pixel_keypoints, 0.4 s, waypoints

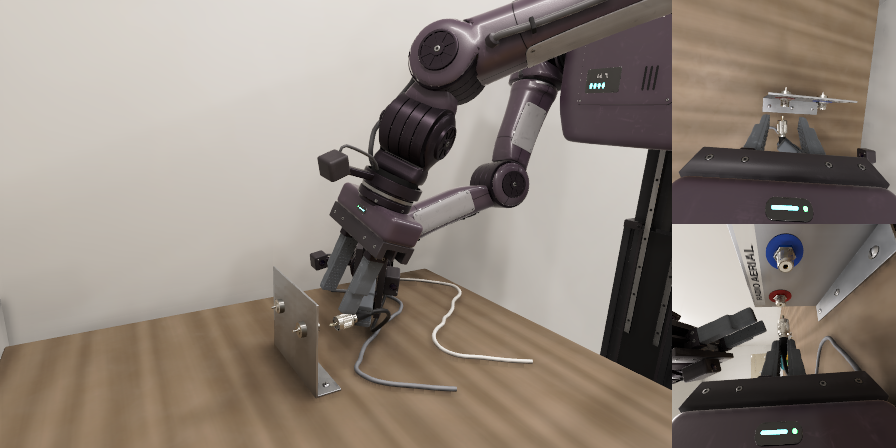R 36 115 579, -14 36 -92, -8 92 37, 9. L 5 82 533, -40 88 25, -45 -43 78, 40. Camera 1133, 2 -97 -25

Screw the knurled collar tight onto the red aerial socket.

R532567500527620503524639497 L554480470494581491517630497
